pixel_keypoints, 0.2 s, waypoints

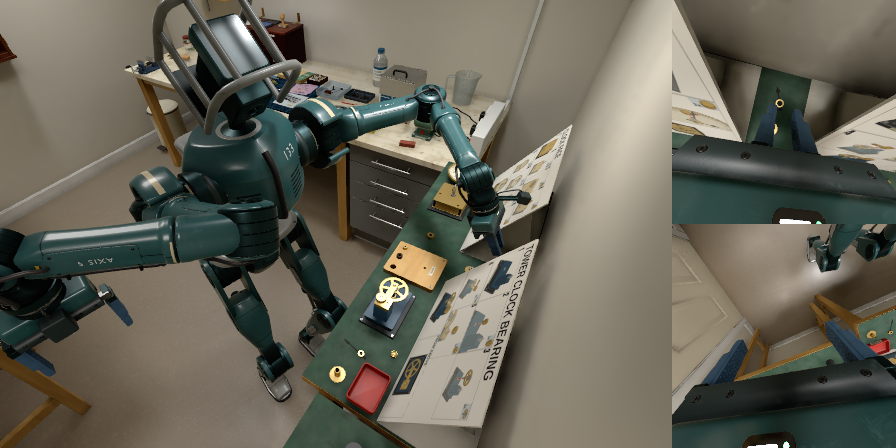R -402 191 563, 3 71 70, 72 -50 47, 110. L 414 59 888, 44 79 44, -52 62 -59, 21. Base. Camera 1671, -3 -71 -71

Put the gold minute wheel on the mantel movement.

L645477506654540506659524505 B500500500
